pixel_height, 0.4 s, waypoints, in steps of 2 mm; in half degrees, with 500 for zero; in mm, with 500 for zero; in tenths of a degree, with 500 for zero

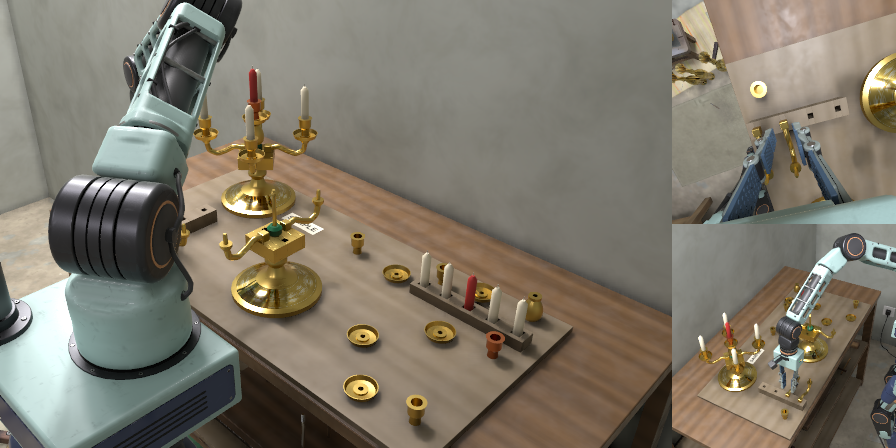R -346 709 1256, -4 100 5, 70 -1 72, 31. Base. Camera 1613, 1 51 86, 100 -1 0

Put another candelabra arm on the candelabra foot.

R160218434499500499500 B500500500
